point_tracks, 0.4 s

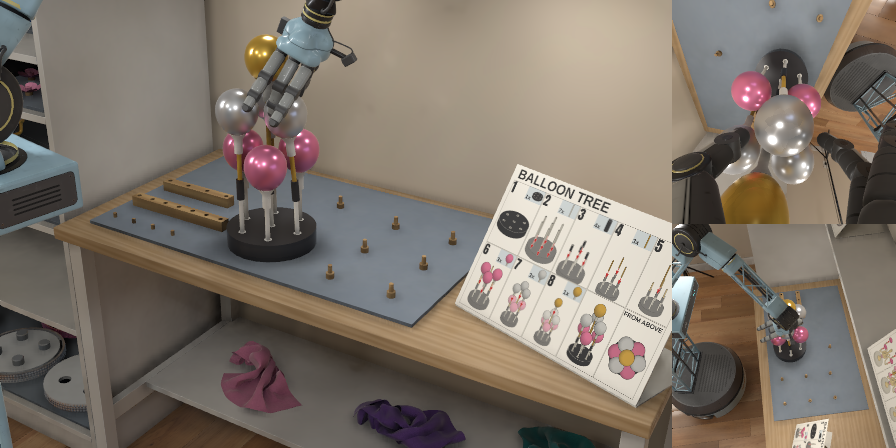R -99 -256 1819, -34 75 57, -38 44 -81, 91, tips 0 -59 176, 30 125 157, 0 56 178, -30 125 157. Camera 910, 0 -90 -43
0: (304.9, 45.2, 1.751)
1: (297.5, 87.6, 1.864)
2: (274.0, 105.6, 1.774)
3: (0.000, -0.059, 0.176)
4: (0.030, 0.125, 0.157)
5: (0.000, 0.056, 0.178)
6: (-0.030, 0.125, 0.157)

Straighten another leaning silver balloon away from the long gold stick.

0: (302.0, 56.7, 1.760)
1: (296.8, 98.0, 1.873)
2: (274.8, 117.4, 1.788)
3: (0.000, -0.056, 0.176)
4: (0.030, 0.125, 0.156)
5: (0.000, 0.052, 0.178)
6: (-0.030, 0.124, 0.157)
